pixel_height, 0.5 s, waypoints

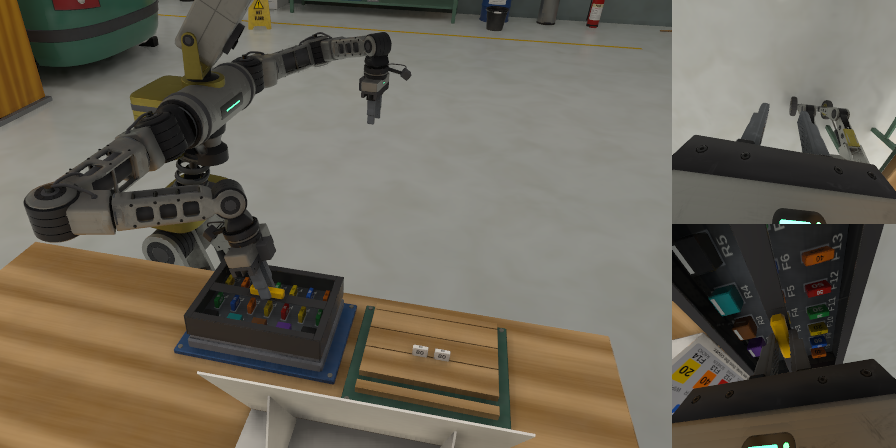R -129 691 815, 29 95 -8, 23 1 97, 16. L 120 590 1481, 0 100 0, -39 0 -92, 41. Base. Camera 790, 1 55 84, 100 -1 0

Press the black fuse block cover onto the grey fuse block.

R266293088500500500485 L373116200 B500500500
